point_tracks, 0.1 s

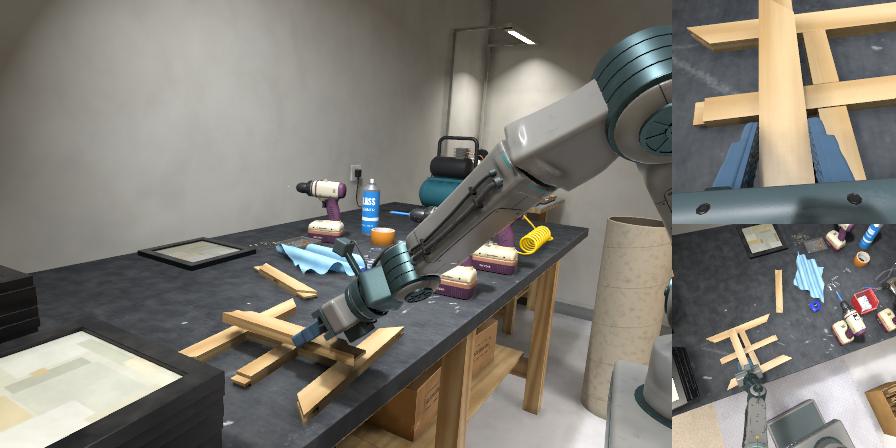R -45 183 783, -67 52 53, 55 -14 82, 38. Base. Camera 402, 3 -98 -20
0: (358.2, 302.2, 0.719)
1: (297.3, 339.6, 0.759)
2: (318.1, 327.9, 0.806)
base: (0.000, 0.000, 0.000)

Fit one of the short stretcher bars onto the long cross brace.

0: (337.7, 312.0, 0.680)
1: (276.1, 349.6, 0.723)
2: (295.0, 338.6, 0.763)
